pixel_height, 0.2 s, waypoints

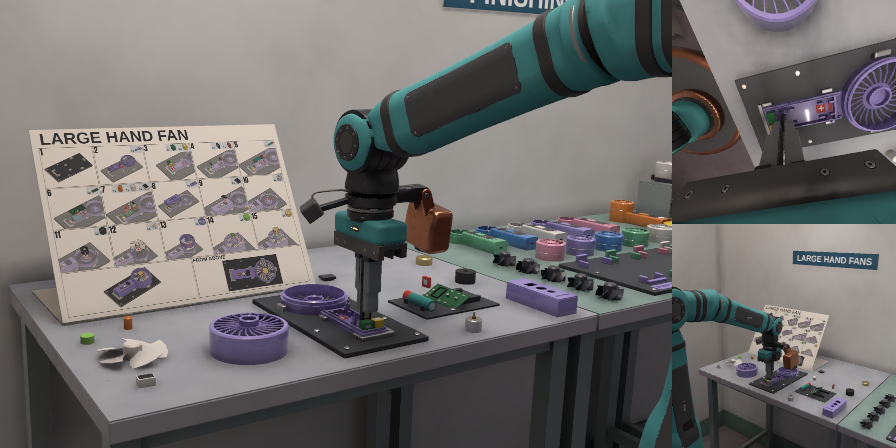R 52 324 1042, 0 100 0, -53 0 85, 5. Camera 373, 0 20 98, 100 -2 0

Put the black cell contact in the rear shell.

R367304047500500500495
